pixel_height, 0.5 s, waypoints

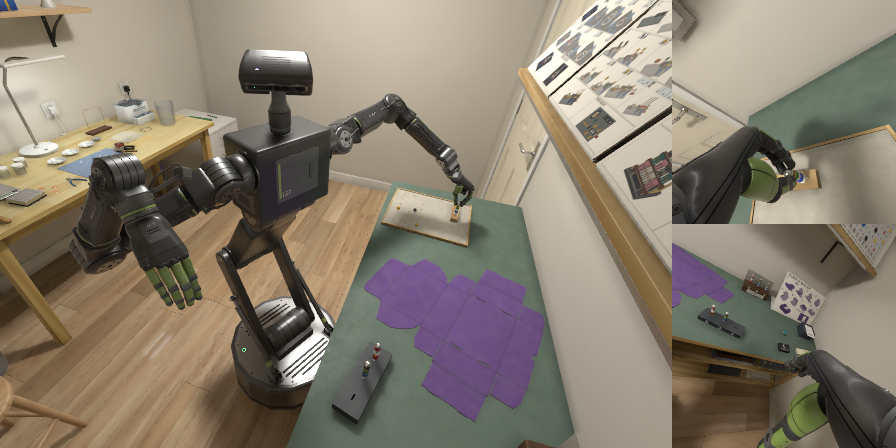R -276 493 450, 0 100 0, 72 0 -69, 96, tips 15 -12 123, 21 106 124, 4 106 125, -13 107 122, -28 104 102. L 574 735 1173, 0 100 1, -100 0 1, 6, tips 15 -34 125, 25 -55 125, 7 -56 125, -10 -43 57, -22 -41 53. Base. Camera 835, 4 60 80, 100 -6 0

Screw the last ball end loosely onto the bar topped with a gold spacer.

R179278342500500500500t500500500 L458202097499551500494t501490497i499503499m499505498r500501501l500500500 B500500500
